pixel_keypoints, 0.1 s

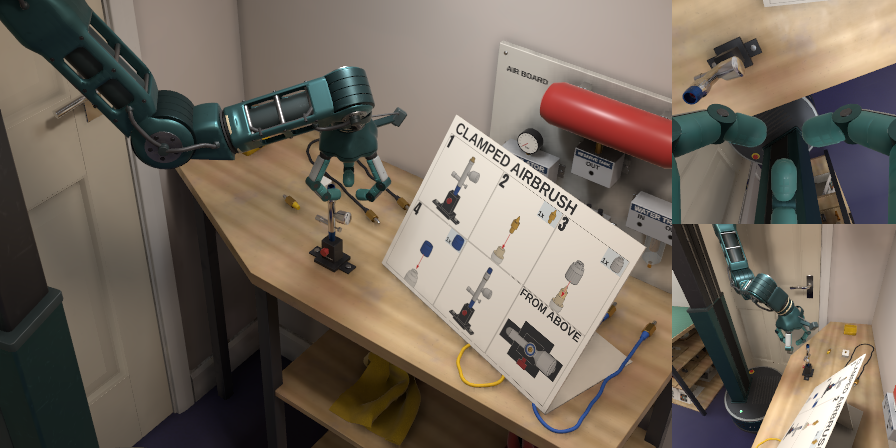R 20 -48 1578, 1 78 63, -2 63 -78, 29, tips 0 -22 137, 20 11 137, -20 11 137. Camera 1171, -1 -77 -63

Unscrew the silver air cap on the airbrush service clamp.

R500338523500418521501441523t500500500i501500500m499500500
